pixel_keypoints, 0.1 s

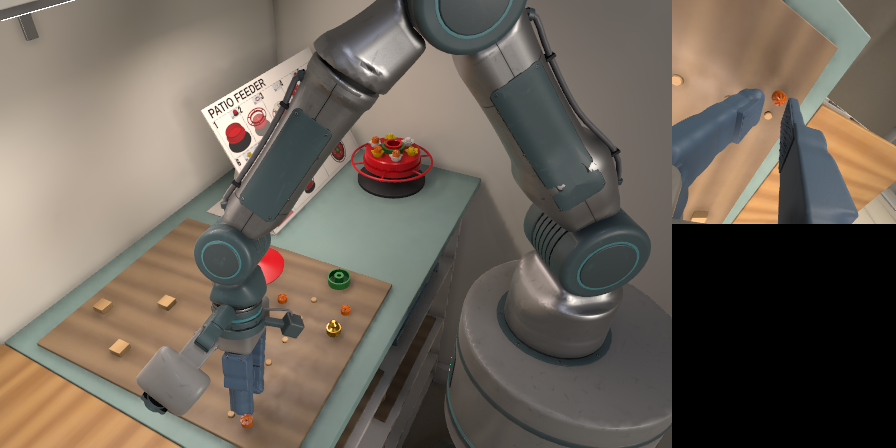R -132 254 722, -3 91 40, -21 39 -90, 22. Base. Camera 694, -1 -79 -61

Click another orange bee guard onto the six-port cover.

R402667498411757497399787497 B500500500
